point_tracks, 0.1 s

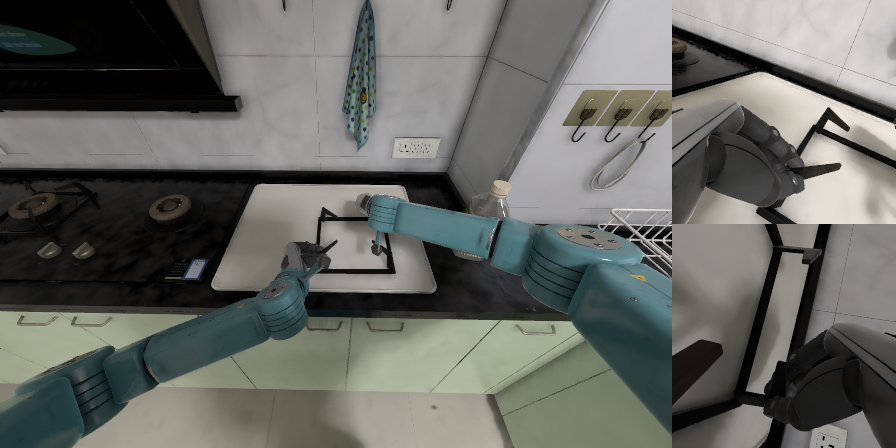R 125 -38 711, 54 11 84, -71 -48 52, 0, tips 15 39 124, 24 54 126, 7 54 126. L -39 73 592, 58 2 82, 71 49 -52, 0, tips 15 -40 124, 24 -54 126, 7 -55 124. Base. Head 0 43. Camera 517, 0 -73 -68
0: (359.5, 202.5, 0.611)
1: (381.2, 211.3, 0.706)
2: (375.7, 208.2, 0.716)
3: (0.015, 0.039, 0.124)
4: (0.024, 0.054, 0.126)
5: (0.007, 0.054, 0.126)
10: (281.0, 258.0, 0.494)
11: (321.6, 255.7, 0.587)
12: (316.0, 251.2, 0.597)
13: (0.015, -0.040, 0.124)
14: (0.024, -0.054, 0.126)
15: (0.007, -0.055, 0.124)
base: (0.000, 0.000, 0.000)
head: (0.001, 0.751)

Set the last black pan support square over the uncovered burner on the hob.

0: (359.3, 199.9, 0.606)
1: (381.3, 209.2, 0.701)
2: (375.6, 206.0, 0.711)
3: (0.017, 0.053, 0.120)
4: (0.023, 0.049, 0.124)
5: (0.006, 0.047, 0.123)
10: (280.4, 255.4, 0.489)
11: (321.6, 253.6, 0.581)
12: (315.8, 248.9, 0.592)
13: (0.016, -0.053, 0.120)
14: (0.023, -0.047, 0.123)
15: (0.006, -0.050, 0.122)
